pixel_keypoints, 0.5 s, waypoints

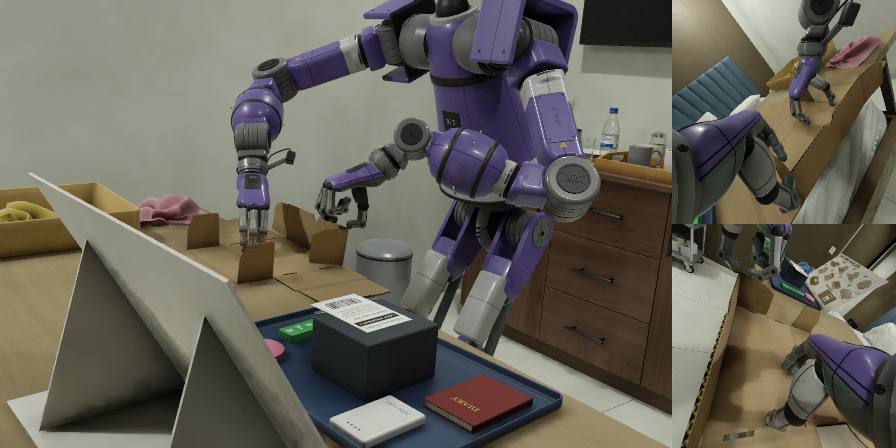R -158 36 1439, -5 97 24, 11 25 -96, 65, tips 15 6 124, 21 87 125, 4 85 125, -12 88 122. L -4 5 1344, -23 95 20, 96 19 18, 15, tips 16 -17 109, 20 -49 105, 7 -44 68, -10 -40 60. Base. Camera 417, 4 -97 -25

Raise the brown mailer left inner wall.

R423446503422523502422539506t500502500i500498500m500501501r500500500 L522415457528515456499508468t498506503i496474502m500501507r500500506 B500500500
